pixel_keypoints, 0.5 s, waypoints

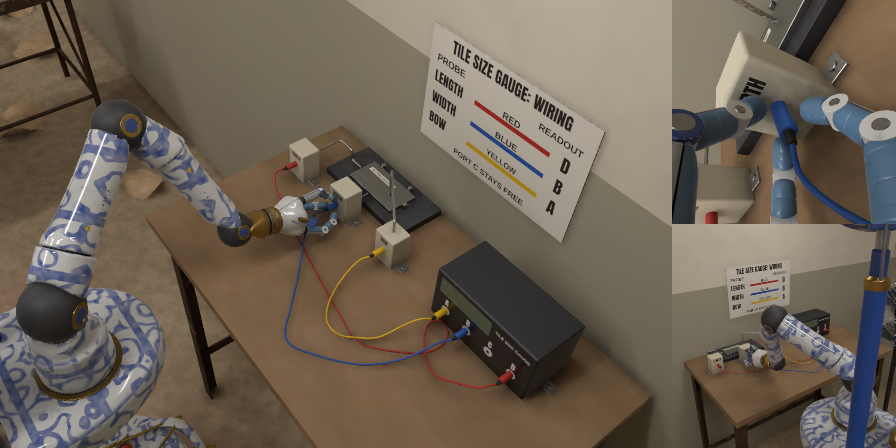R -16 -39 1561, 77 -20 60, -26 77 59, 28, tips 0 -23 147, 19 11 146, -18 11 146. Base. Camera 1166, 1 -68 -73

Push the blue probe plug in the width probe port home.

R429474456476451463467481463t500501500i500500500m499501500 B500499500
